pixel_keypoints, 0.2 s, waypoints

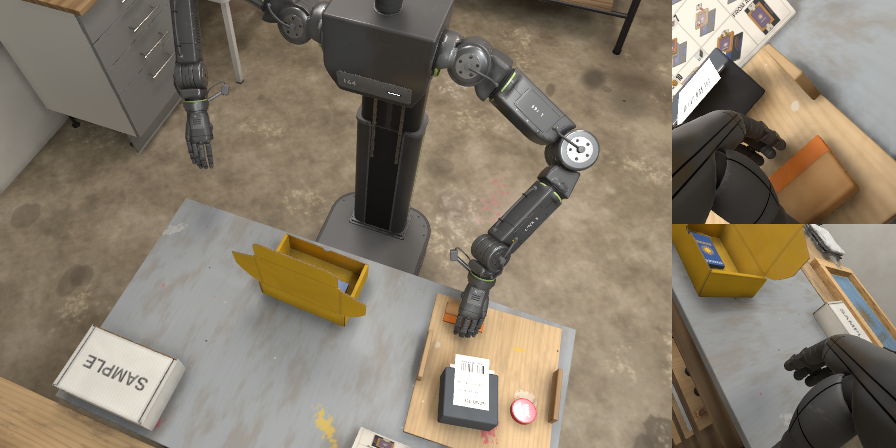R -340 -198 1378, 1 53 85, 8 85 -53, 81, tips 12 -11 103, 18 89 104, 3 89 105, -10 90 102, -24 87 86. L 318 232 1288, 2 52 85, 33 -81 49, 78, tips 12 6 104, 18 -85 105, 4 -85 105, -10 -85 102, -23 -85 87. Base. Camera 2109, -1 -53 -85

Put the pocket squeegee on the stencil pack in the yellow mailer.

R364343500375371499373409502t500500500i500499500m500500500r500500500l500500500 L634608503627614500620660504t500494500i500507500m500505500r500506500l500500500 B500499500
